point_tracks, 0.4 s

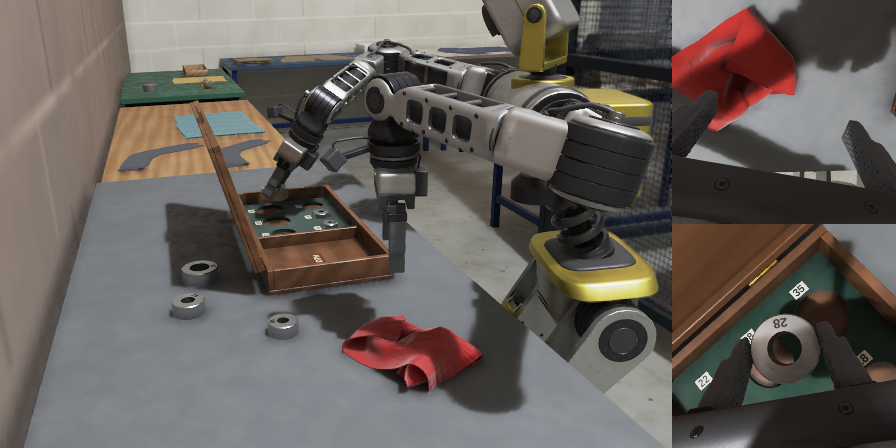R -131 -80 1377, -51 76 42, 25 -33 91, 57. L 80 32 912, 2 94 34, 0 -34 94, 110. Base. Camera 470, -2 -94 -34
0: (300.7, 139.7, 1.327)
1: (267.1, 190.7, 1.342)
2: (279.2, 180.5, 1.412)
10: (392.5, 162.6, 0.872)
11: (388.3, 229.7, 0.974)
12: (396.0, 263.9, 0.851)
base: (0.000, 0.000, 0.000)

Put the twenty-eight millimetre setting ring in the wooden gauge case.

0: (309.6, 143.1, 1.294)
1: (275.8, 194.7, 1.313)
2: (286.5, 185.3, 1.375)
10: (392.8, 162.7, 0.872)
11: (388.6, 229.8, 0.974)
12: (396.3, 264.0, 0.851)
